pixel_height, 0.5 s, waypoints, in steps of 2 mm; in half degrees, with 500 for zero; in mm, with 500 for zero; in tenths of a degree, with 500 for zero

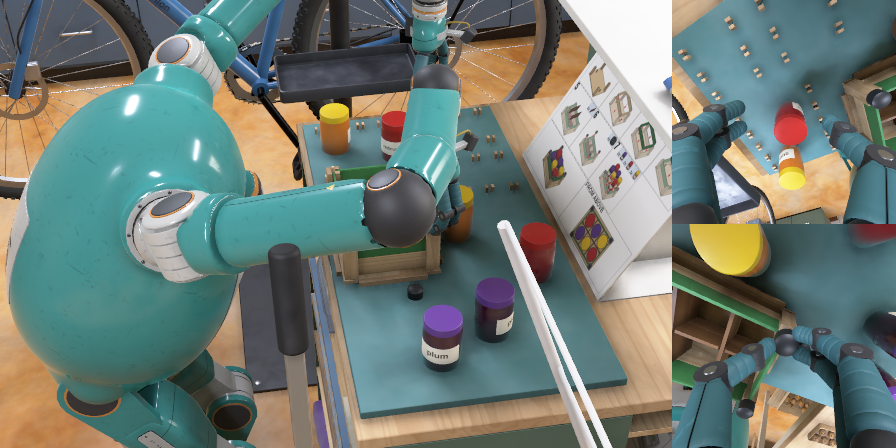R 117 934 1204, 0 100 0, 61 0 -80, 15, tips 0 -16 144, 12 16 146, -12 16 146. L 134 888 1531, 0 100 0, -38 0 -92, 77, tips 0 47 145, 12 -46 146, -12 -46 147. Base. Camera 1935, -2 62 79, 100 4 0

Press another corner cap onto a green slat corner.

R431223494500500500486t500526486i500479491m500479491 L427087524500500500501t500500500i500500500m500499500 B500500500
